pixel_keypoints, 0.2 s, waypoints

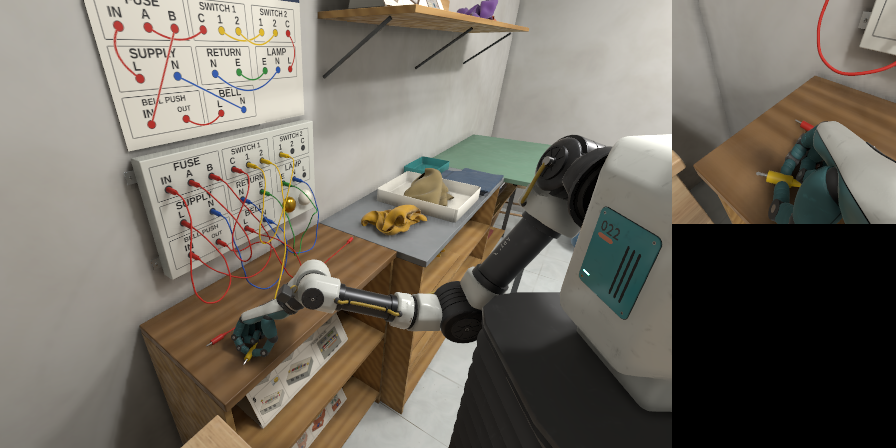R -190 291 735, -20 98 -5, -95 -18 27, 1, tips 18 34 107, 19 55 108, 7 44 69, -10 40 62, -21 40 55. Base. Camera 1404, 0 -88 -47

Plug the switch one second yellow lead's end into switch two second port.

R427597476417680476412678474t500504498i501495498m500500497r500500498l500499499
